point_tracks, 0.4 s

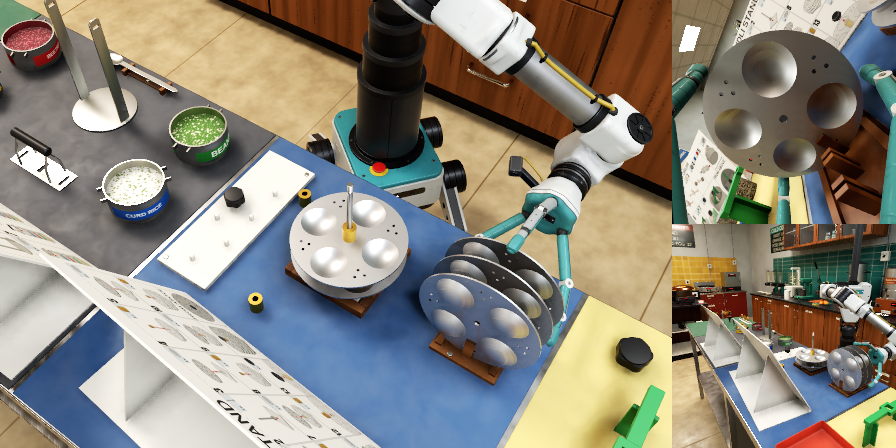R 216 85 932, -57 66 -49, 1 60 80, 175, tips 0 -97 199, 84 48 199, -84 48 199. Base. Camera 879, 0 -62 -79
0: (538.3, 227.2, 0.991)
1: (512.8, 245.0, 0.854)
2: (487.2, 323.7, 1.010)
3: (0.000, -0.097, 0.199)
4: (0.084, 0.048, 0.199)
5: (-0.084, 0.048, 0.199)
base: (0.000, 0.000, 0.000)

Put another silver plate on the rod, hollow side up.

0: (538.0, 227.6, 0.990)
1: (511.0, 249.7, 0.861)
2: (487.9, 321.2, 1.003)
3: (0.000, -0.084, 0.201)
4: (0.069, 0.040, 0.201)
5: (-0.068, 0.039, 0.201)
